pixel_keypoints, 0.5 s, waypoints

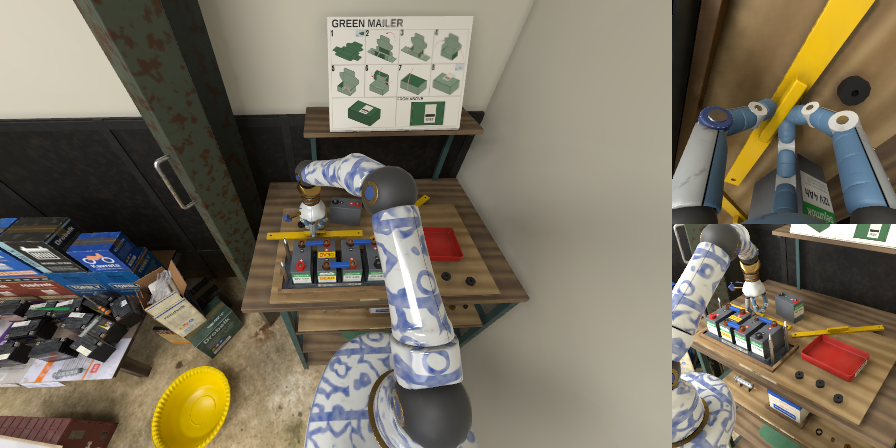R -77 25 875, 1 67 74, -3 -74 67, 8, tips 0 -16 146, 7 7 143, -6 7 143. Base. Camera 1549, 0 -67 -74

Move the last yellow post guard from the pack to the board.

R475473501478515496478502506t500493500i508503501m492503501 B500500500
